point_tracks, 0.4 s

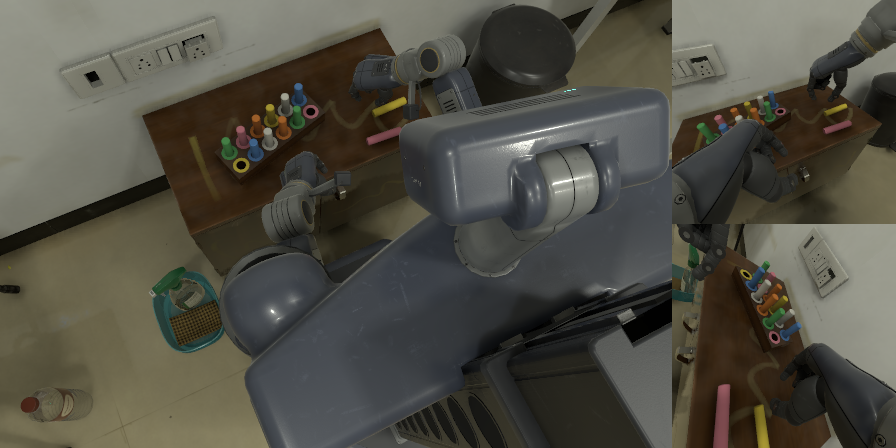R 70 -273 1154, -2 20 98, -97 -24 2, 17, tips 15 24 125, 15 69 126, 7 43 74, -10 40 66, -21 39 60. L -19 -92 1069, 43 12 90, 37 88 -29, 17, tips 15 -25 124, 15 -69 126, 6 -44 74, -10 -40 66, -22 -39 59. Base. Camera 1479, 4 -32 -95
0: (372.4, 71.5, 1.036)
1: (375.4, 100.0, 1.153)
2: (359.1, 96.1, 1.154)
3: (0.015, 0.024, 0.125)
4: (0.015, 0.069, 0.126)
5: (0.007, 0.043, 0.074)
6: (-0.010, 0.040, 0.066)
7: (-0.021, 0.039, 0.060)
10: (296.5, 165.1, 0.962)
11: (329.1, 185.5, 1.064)
12: (322.4, 170.1, 1.075)
13: (0.015, -0.025, 0.124)
14: (0.015, -0.069, 0.126)
15: (0.006, -0.044, 0.074)
16: (-0.010, -0.040, 0.066)
17: (-0.022, -0.039, 0.059)
base: (0.000, 0.000, 0.000)

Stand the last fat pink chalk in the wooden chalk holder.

0: (405.1, 55.0, 1.063)
1: (396.5, 99.3, 1.165)
2: (383.1, 90.1, 1.171)
7: (-0.021, 0.039, 0.059)
10: (329.4, 136.9, 1.007)
11: (357.9, 158.6, 1.109)
12: (351.3, 144.0, 1.120)
16: (-0.010, -0.040, 0.065)
17: (-0.021, -0.039, 0.059)
